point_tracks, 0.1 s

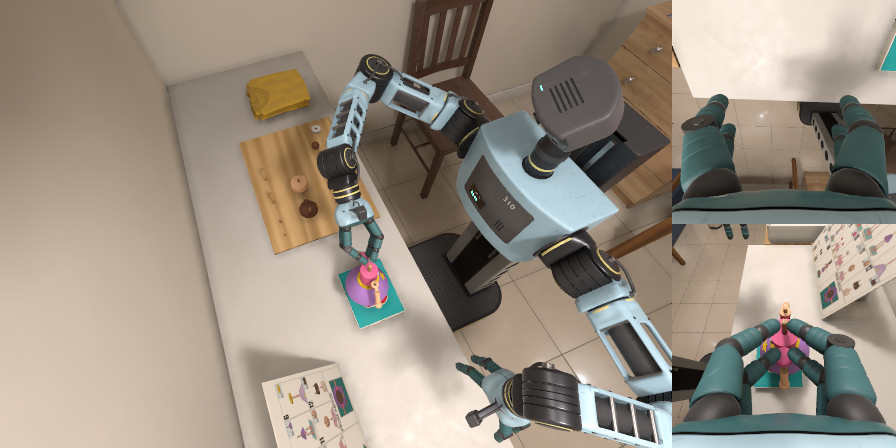R 68 72 748, 30 93 20, -93 33 -16, 6, tips 19 -11 131, 19 11 131, -19 12 131, -19 -11 131. L 299 340 644, 2 46 89, -39 -82 43, 112, tips 19 66 131, 19 -66 131, -19 -66 131, -19 66 131. Base. Camera 945, -2 -46 -89
0: (349.7, 204.8, 0.725)
1: (369.9, 252.4, 0.750)
2: (359.6, 256.2, 0.746)
3: (0.019, -0.011, 0.131)
4: (0.019, 0.011, 0.131)
5: (-0.019, 0.012, 0.131)
6: (-0.019, -0.011, 0.131)
10: (514.8, 396.1, 0.538)
11: (467.4, 362.1, 0.672)
12: (506.8, 431.7, 0.616)
13: (0.019, 0.066, 0.131)
14: (0.019, -0.066, 0.131)
15: (-0.019, -0.066, 0.131)
16: (-0.019, 0.066, 0.131)
base: (0.000, 0.000, 0.000)

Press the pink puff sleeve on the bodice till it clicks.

0: (349.3, 206.6, 0.727)
1: (369.8, 253.7, 0.754)
2: (359.3, 257.7, 0.750)
10: (514.1, 396.7, 0.538)
11: (467.0, 362.5, 0.673)
12: (506.3, 432.1, 0.616)
